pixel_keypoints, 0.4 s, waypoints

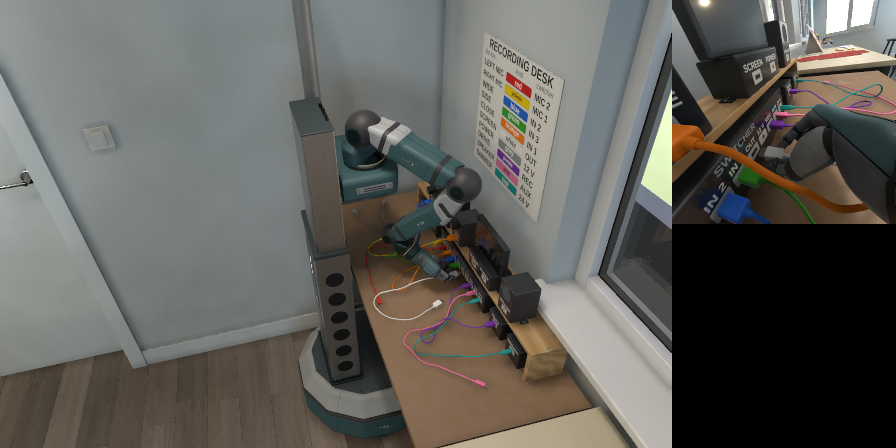R 383 169 1678, 81 38 44, 15 59 -79, 8, tips 16 31 124, 16 62 125, 6 45 62. Base. Camera 1219, -9 -79 -60

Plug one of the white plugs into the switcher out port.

R587555500613571498614576503t500507498i501493498m500500500 B500500500
